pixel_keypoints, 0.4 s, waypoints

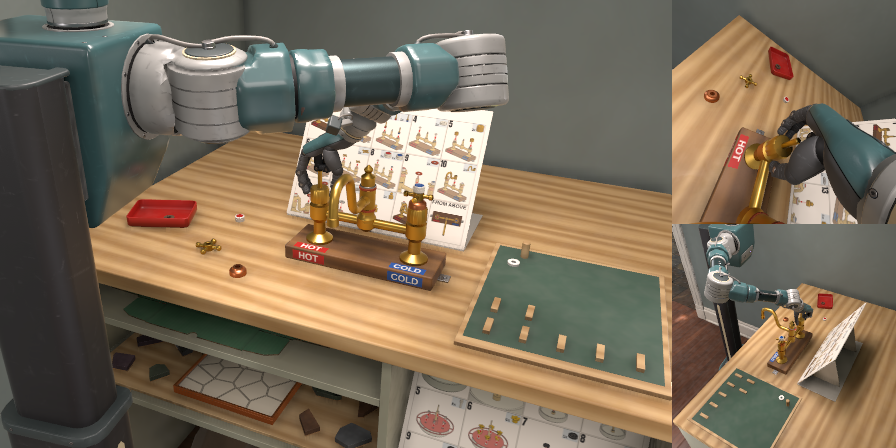R -31 -69 1277, -1 90 43, -84 -24 49, 42, tips 15 18 124, 24 75 125, 7 75 125, -10 40 66, -22 39 59. Base. Camera 1512, 2 -89 -45

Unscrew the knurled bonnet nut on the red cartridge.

R484361500490454495477440506t500500500i500499500m500500500r500500500l500500500 B500500500
